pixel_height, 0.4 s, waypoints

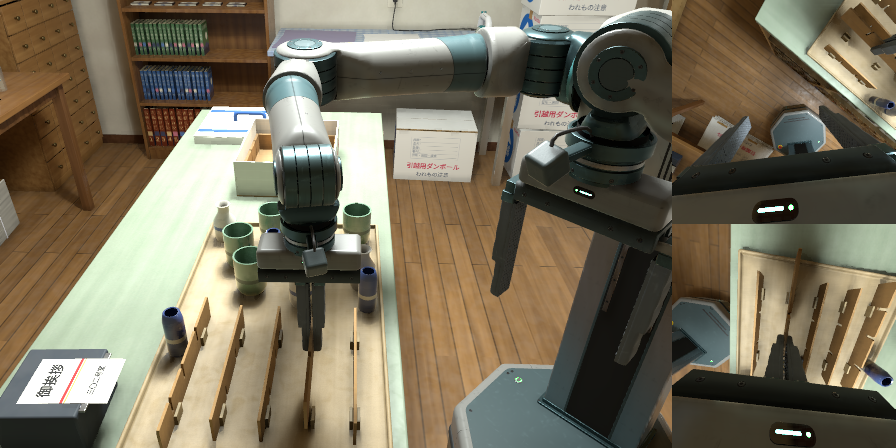R -31 544 565, 0 100 0, -100 0 3, 3. L 234 375 429, 0 100 0, -68 0 73, 128. Base. Camera 632, 0 53 85, 100 0 0

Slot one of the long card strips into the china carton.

R310302132500499500497 L559312257500500500500 B500500500
